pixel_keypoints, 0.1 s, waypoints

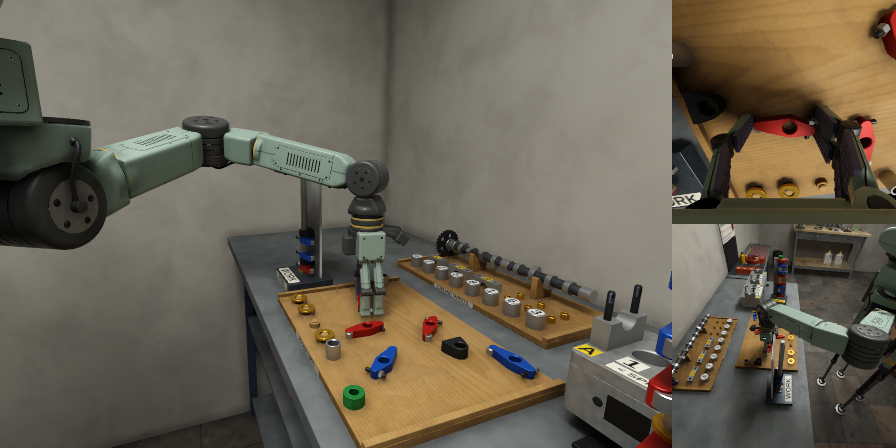R 60 154 725, 0 98 20, 19 20 -96, 77. Base. Camera 327, 0 -98 -21

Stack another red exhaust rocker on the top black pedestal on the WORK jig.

R526456482523535481528555485 B500500500
